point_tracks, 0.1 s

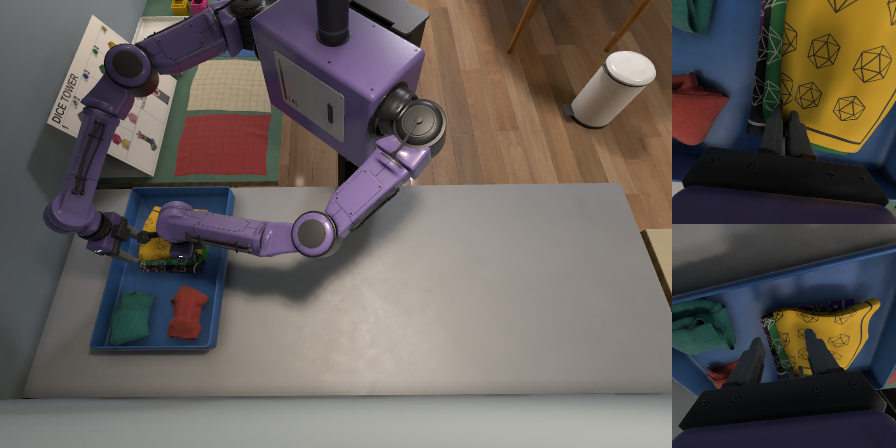R -538 63 947, 15 41 90, 1 -91 42, 57. L -407 80 995, -21 41 89, 2 -91 42, 11. Base. Camera 1757, -1 -42 -91
0: (99.5, 228.8, 0.839)
1: (129.4, 260.5, 0.931)
2: (136.6, 233.6, 0.963)
10: (182.2, 235.4, 0.888)
11: (190.6, 246.4, 1.001)
12: (188.4, 256.9, 0.988)
base: (0.000, 0.000, 0.000)

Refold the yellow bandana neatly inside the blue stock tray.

0: (99.5, 228.9, 0.839)
1: (129.4, 260.5, 0.931)
2: (136.6, 233.6, 0.963)
10: (182.3, 235.0, 0.888)
11: (190.5, 246.7, 1.000)
12: (188.6, 255.8, 0.989)
